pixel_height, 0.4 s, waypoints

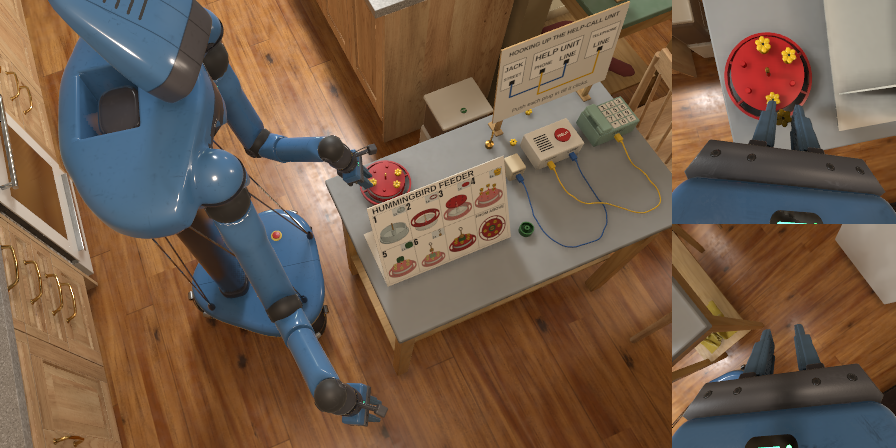R -12 1546 178, 44 90 -5, -11 0 -99, 31. L -15 1587 877, 44 90 3, 5 0 -100, 23. Base. Camera 1690, -7 91 42, 100 7 0

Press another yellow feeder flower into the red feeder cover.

R373410144500499498500 L383183088500509500477 B500500500
